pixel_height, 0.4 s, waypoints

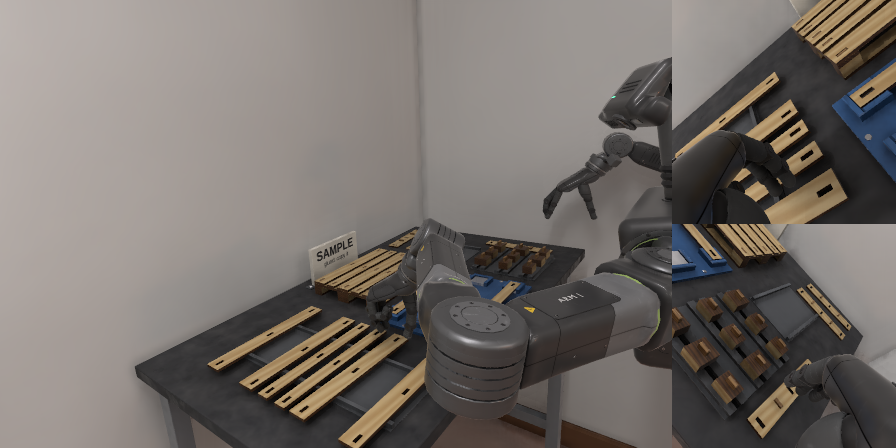R 648 374 1235, 0 100 0, -92 0 40, 96, tips 15 -12 123, 21 106 124, 4 106 125, -13 107 122, -28 104 102. L 80 439 783, 0 100 0, 76 0 -65, 40, tips 14 -19 124, 24 -74 125, 6 -75 125, -10 -41 65, -22 -39 60. Base. Camera 502, -2 27 96, 100 8 0

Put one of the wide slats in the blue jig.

R569214129500500500500t500500500 L357352054500500500499t500500500i500500500m500500500r500500500l500500500 B500500500
